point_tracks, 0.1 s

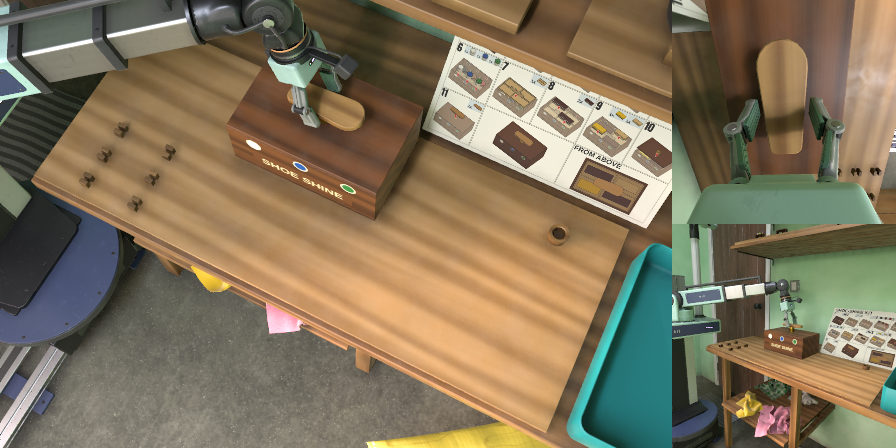R -22 -194 1221, 31 47 82, -47 83 -30, 61. Base. Camera 1236, -2 -36 -93
0: (294.6, 51.2, 1.122)
1: (333.0, 81.3, 1.233)
2: (308.7, 120.8, 1.209)
base: (0.000, 0.000, 0.000)

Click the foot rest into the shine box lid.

0: (298.4, 50.5, 1.116)
1: (333.3, 80.2, 1.230)
2: (308.9, 119.7, 1.206)
